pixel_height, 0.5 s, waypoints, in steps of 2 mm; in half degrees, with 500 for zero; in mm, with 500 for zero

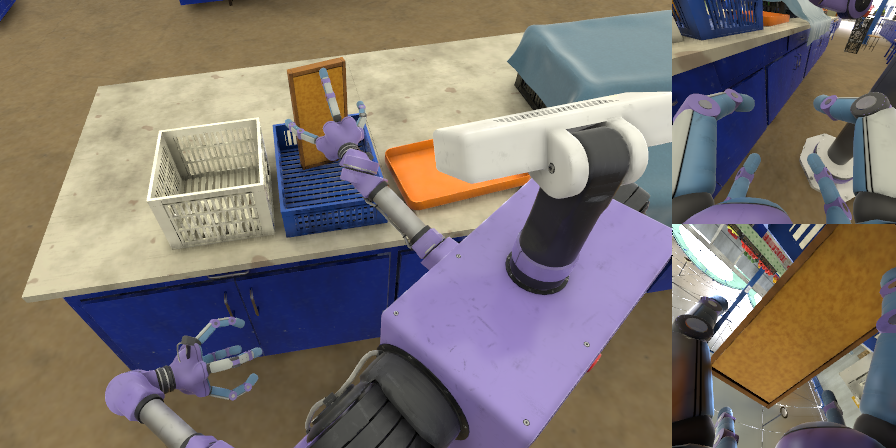R -73 782 1114, -34 0 94, -94 0 -34, 195, tips 0 -109 179, 145 0 157, 0 109 179, -140 0 163. L -288 1056 512, 80 34 49, 56 -72 -41, 117, tips 0 68 179, 68 0 179, 0 -68 179, -68 0 179. Camera 1854, -4 75 66, 100 5 0

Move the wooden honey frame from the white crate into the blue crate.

R322115525500500500499t500500500i500500500m500500500r494500494 L243351399500500500501t500500500i500500500m500500500r500500500
